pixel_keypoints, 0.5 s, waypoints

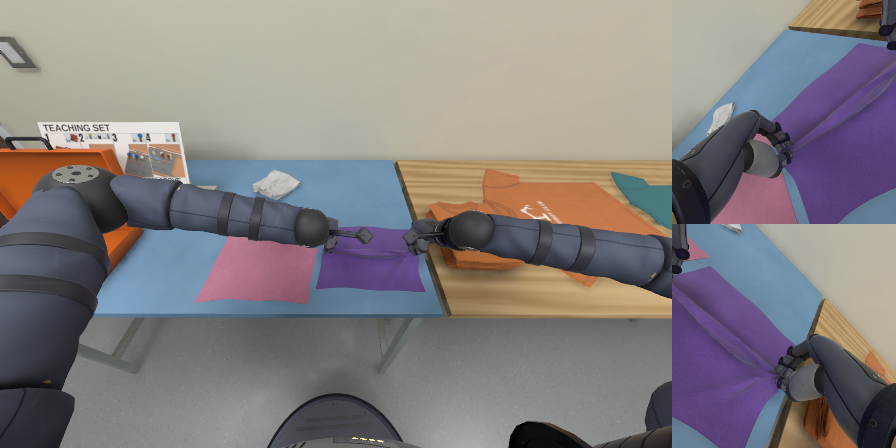R 218 72 616, 0 69 72, -11 -72 68, 0, tips 16 42 122, 23 57 124, 6 56 124, -10 43 56, -22 42 51. L -17 68 620, 0 69 73, -15 72 -68, 0, tips 16 -44 122, 23 -57 125, 6 -56 124, -10 -43 56, -22 -42 51. Base. Head -3 46. Camera 532, 0 -70 -72

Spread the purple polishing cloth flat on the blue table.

R591490495579540495576531495t501508497i499495498m500496498r500499501l500500500 L492487495492538495493530496t500495498i499504498m500503498r500500500l501500500 B500500500
